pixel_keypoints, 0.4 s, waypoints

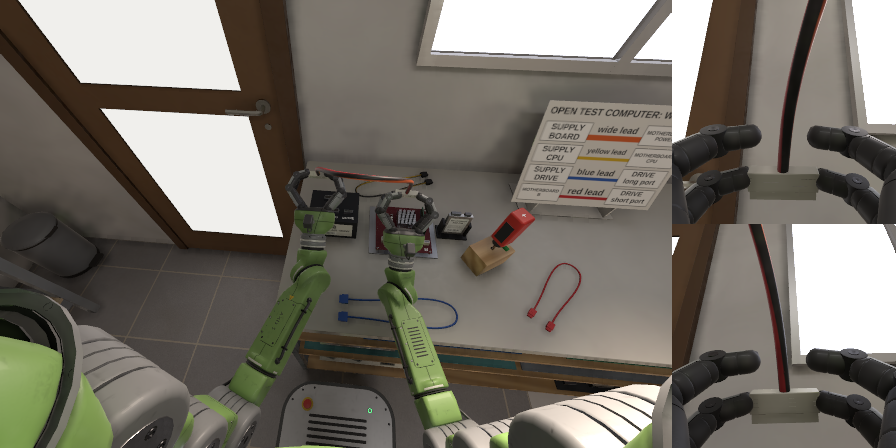R 167 -75 633, 7 -99 -12, 100 8 -5, 31, tips 18 -23 130, 18 23 130, -18 31 132, -18 -31 132. L -42 -125 638, 7 -100 1, 100 7 -6, 31, tips 18 23 131, 18 -24 130, -18 -32 132, -18 31 132. Base. Camera 1587, 0 -58 -81

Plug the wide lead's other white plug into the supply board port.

R565544499556472574576474574i500500500m500466481r500535480 L478510514494442561471439561t500500500i500500500m500535481r500465481
